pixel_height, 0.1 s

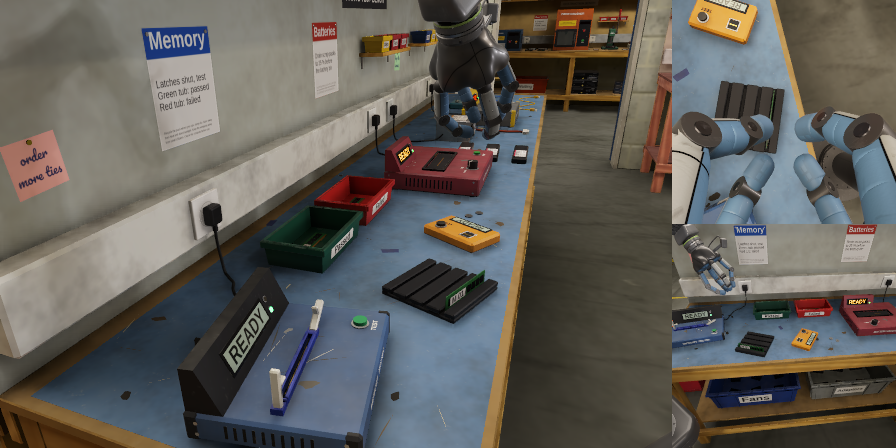R 208 143 727, 34 84 42, 22 36 -91, 27, tips 0 -22 147, 22 0 146, 0 22 146, -22 0 146. Camera 478, -1 38 93, 100 3 0

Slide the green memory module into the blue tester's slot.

R471147293488483487501t500500500i499500500m500499500r501500500
